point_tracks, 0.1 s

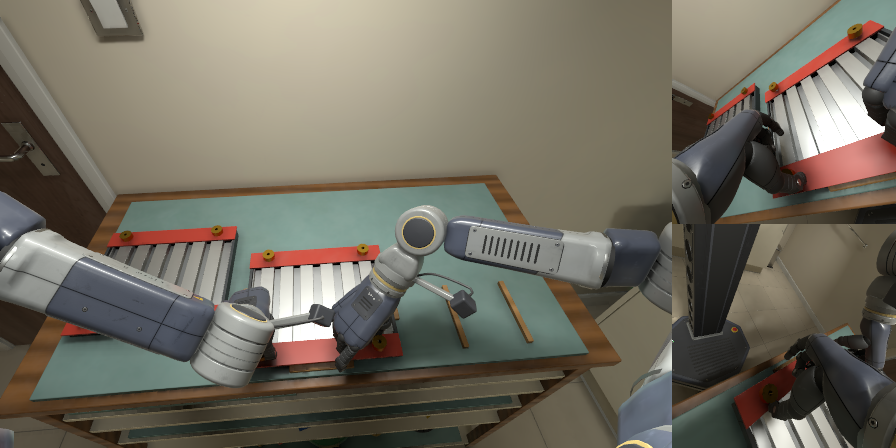R 43 211 549, 0 69 72, -77 46 -44, 46, tips 10 5 123, 15 89 124, 6 43 75, -10 40 66, -21 39 59. L -124 188 572, 0 70 72, 26 69 -67, 46, tips 22 -5 123, 15 -89 124, 7 -44 74, -10 -40 66, -21 -39 60. Base. Camera 1455, 0 -69 -72
0: (365.5, 313.5, 0.462)
1: (374.7, 336.3, 0.563)
2: (345.5, 361.2, 0.534)
3: (0.010, 0.005, 0.123)
4: (0.015, 0.089, 0.124)
5: (0.006, 0.043, 0.075)
6: (-0.010, 0.040, 0.066)
7: (-0.021, 0.039, 0.059)
10: (252.1, 293.3, 0.486)
11: (266.5, 348.4, 0.550)
12: (262.2, 313.8, 0.595)
13: (0.022, -0.005, 0.123)
14: (0.015, -0.089, 0.124)
15: (0.007, -0.044, 0.074)
16: (-0.010, -0.040, 0.066)
17: (-0.021, -0.039, 0.060)
base: (0.000, 0.000, 0.000)

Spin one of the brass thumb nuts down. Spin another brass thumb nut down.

0: (371.3, 317.8, 0.457)
1: (379.8, 340.1, 0.558)
2: (350.5, 365.5, 0.529)
3: (0.016, 0.004, 0.123)
10: (243.8, 297.5, 0.482)
11: (259.5, 354.5, 0.543)
12: (255.3, 315.6, 0.592)
13: (0.018, 0.002, 0.123)
17: (-0.021, -0.039, 0.059)
